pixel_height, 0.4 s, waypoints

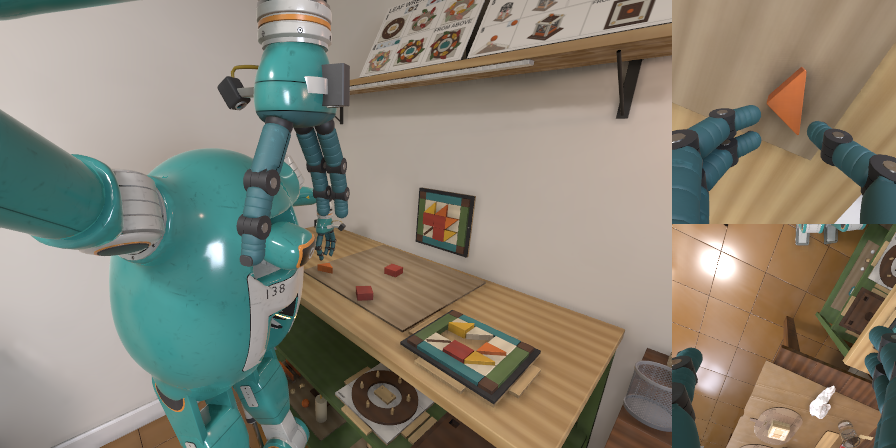R -33 83 292, 0 100 0, 39 0 92, 126, tips 0 -75 146, 12 74 147, -12 74 147. L -43 459 1141, 0 100 -2, -45 -1 -89, 36, tips 0 27 146, 12 -26 147, -12 -26 147. Base. Camera 534, 0 28 96, 100 0 0

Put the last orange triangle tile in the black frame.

R300219451 L326258056500502499501t500500500i500500500m500500500 B500500500
